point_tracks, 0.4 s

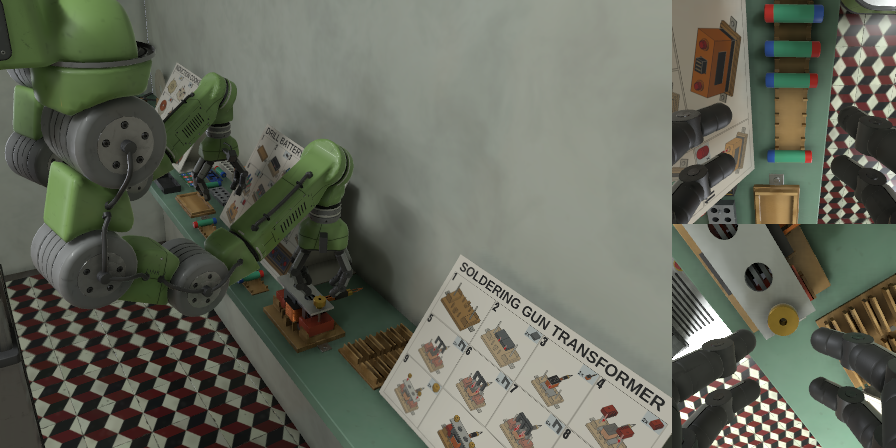R -30 118 1135, -5 88 47, 100 4 4, 34, tips 19 -25 147, 18 25 146, -18 25 146, -18 -25 146. L -293 -85 1480, -6 88 47, -86 20 -48, 66, tips 18 41 146, 18 -41 146, -18 -41 146, -18 41 147. Base. Camera 787, 6 -88 -47
0: (322.5, 229.5, 1.079)
1: (306.0, 283.1, 1.134)
2: (333.6, 284.2, 1.136)
3: (0.019, -0.025, 0.147)
4: (0.018, 0.025, 0.146)
5: (-0.018, 0.025, 0.146)
6: (-0.018, -0.025, 0.146)
10: (217.8, 144.9, 1.424)
11: (203.3, 192.5, 1.460)
12: (235.4, 186.7, 1.501)
13: (0.018, 0.041, 0.146)
14: (0.018, -0.041, 0.146)
15: (-0.018, -0.041, 0.146)
16: (-0.018, 0.041, 0.147)
base: (0.000, 0.000, 0.000)

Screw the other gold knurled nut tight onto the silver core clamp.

0: (321.8, 228.9, 1.081)
1: (305.5, 282.6, 1.135)
2: (332.9, 283.6, 1.137)
3: (0.018, -0.024, 0.147)
4: (0.018, 0.026, 0.146)
5: (-0.018, 0.024, 0.147)
10: (217.4, 144.9, 1.426)
11: (202.8, 192.4, 1.461)
12: (235.1, 186.6, 1.502)
base: (0.000, -0.036, 0.001)
